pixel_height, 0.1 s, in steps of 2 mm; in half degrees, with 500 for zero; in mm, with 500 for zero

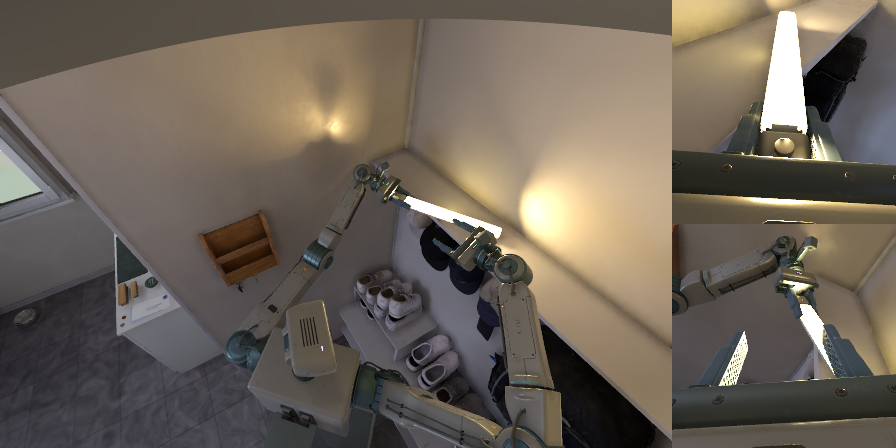R 283 682 580, -48 26 84, 72 -44 54, 72. L 230 790 828, 81 27 -52, -54 -1 -84, 38. Camera 2445, -4 73 68, 100 6 0

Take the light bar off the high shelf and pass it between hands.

R446232882 L409201828500500500489
